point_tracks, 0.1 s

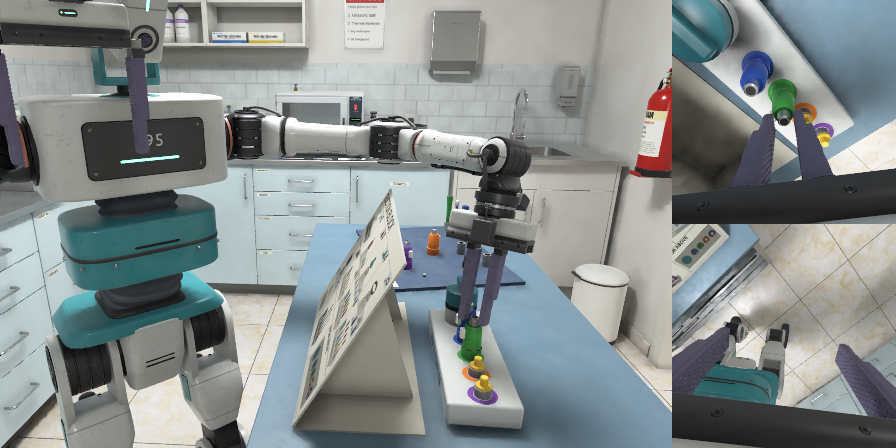R -310 -93 592, -1 95 30, -78 18 -59, 128. L 227 149 791, -16 98 11, 79 19 -58, 23. Base. Camera 495, 1 -95 -30
0: (67.1, 43.4, 0.556)
1: (144.0, 142.6, 0.636)
2: (11.3, 153.1, 0.548)
10: (487.2, 242.4, 0.778)
11: (485.9, 317.7, 0.779)
12: (461.0, 309.9, 0.804)
base: (0.000, 0.000, 0.000)

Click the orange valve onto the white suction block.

0: (66.9, 43.4, 0.556)
1: (143.8, 142.6, 0.636)
2: (11.1, 153.0, 0.548)
10: (488.4, 231.4, 0.775)
11: (487.0, 307.1, 0.776)
12: (462.0, 299.5, 0.801)
